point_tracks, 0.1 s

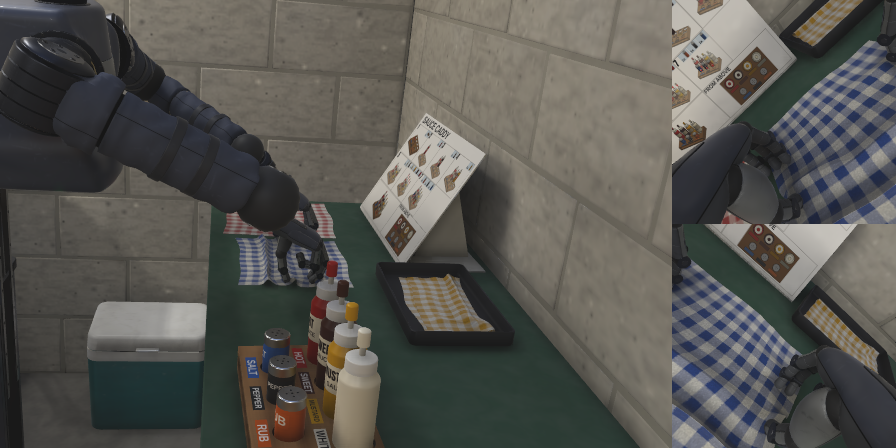R -72 103 1485, -7 94 34, 97 -2 25, 35, tips 15 21 125, 24 72 125, 6 71 125, -10 40 66, -21 39 59. L -100 33 1679, -6 94 32, -100 -4 -4, 37, tips 15 -23 124, 21 -75 125, 4 -76 126, -13 -73 122, -28 -75 109. Base. Camera 605, 9 -94 -33
0: (301.8, 218.0, 1.444)
1: (285.0, 275.2, 1.478)
2: (312.2, 274.2, 1.492)
3: (0.015, 0.021, 0.125)
4: (0.024, 0.072, 0.125)
5: (0.006, 0.071, 0.125)
6: (-0.010, 0.040, 0.066)
7: (-0.021, 0.039, 0.059)
10: (292.7, 186.7, 1.640)
11: (278.0, 237.3, 1.678)
12: (303.4, 238.4, 1.681)
13: (0.015, -0.023, 0.124)
14: (0.021, -0.075, 0.125)
15: (0.004, -0.076, 0.126)
16: (-0.013, -0.073, 0.122)
17: (-0.028, -0.075, 0.109)
base: (0.000, 0.000, 0.000)

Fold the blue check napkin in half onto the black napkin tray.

0: (301.0, 220.9, 1.446)
1: (282.8, 278.1, 1.478)
2: (313.1, 276.9, 1.494)
3: (0.013, 0.014, 0.125)
4: (0.024, 0.072, 0.126)
7: (-0.021, 0.040, 0.060)
10: (291.1, 189.7, 1.644)
11: (273.0, 239.8, 1.681)
12: (304.5, 241.4, 1.684)
13: (0.014, -0.010, 0.125)
14: (0.021, -0.073, 0.125)
15: (0.004, -0.074, 0.126)
16: (-0.013, -0.071, 0.122)
17: (-0.028, -0.073, 0.109)
base: (0.000, 0.000, 0.001)
